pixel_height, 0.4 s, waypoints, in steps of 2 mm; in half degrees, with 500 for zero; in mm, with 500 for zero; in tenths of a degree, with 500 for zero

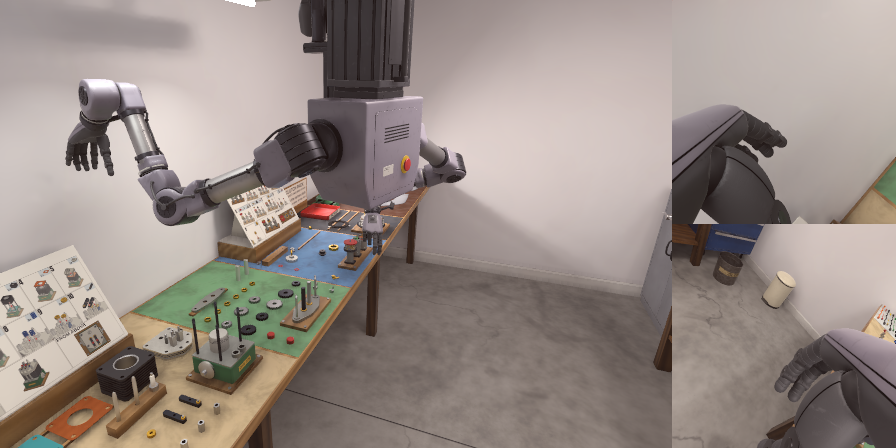R 160 651 1482, 0 100 0, -2 0 -100, 45, tips 15 17 124, 23 77 125, 5 77 125, -11 40 66, -27 37 59. L -646 248 1106, 0 100 0, 80 0 -60, 96, tips 15 12 123, 26 -105 124, 5 -106 125, -16 -106 122, -40 -102 103. Base. Camera 1618, 0 35 94, 100 0 0

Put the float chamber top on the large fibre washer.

R348243481500553500524t500487500i501511500m500512500r500500500l500500500 L099168685 B500500500
